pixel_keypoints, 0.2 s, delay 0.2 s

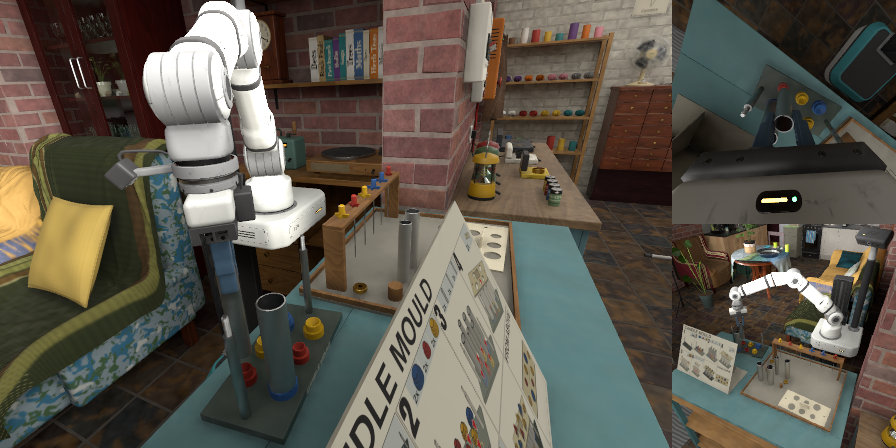R -138 67 428, 5 92 39, -27 -37 89, 25. Base. Camera 416, -5 -92 -39

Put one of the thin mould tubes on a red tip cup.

R374457508392594534392583480 B500500500
